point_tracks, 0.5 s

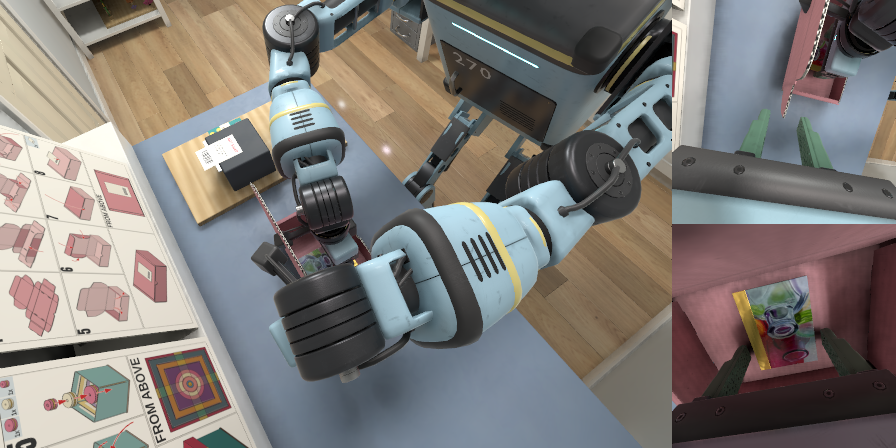R -2 64 721, 6 46 88, -51 -75 43, 87. L -15 124 476, -5 24 97, 85 -51 16, 35. Camera 687, -6 -47 -88
0: (329.4, 227.8, 0.615)
1: (347.6, 275.5, 0.699)
2: (321.0, 234.4, 0.744)
10: (325.5, 316.4, 0.359)
11: (340.8, 303.7, 0.480)
12: (306.3, 326.0, 0.471)

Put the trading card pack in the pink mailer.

0: (310.4, 179.5, 0.565)
1: (332.2, 237.1, 0.649)
2: (305.0, 195.4, 0.694)
10: (325.6, 316.2, 0.359)
11: (340.9, 303.5, 0.480)
12: (306.4, 325.8, 0.471)
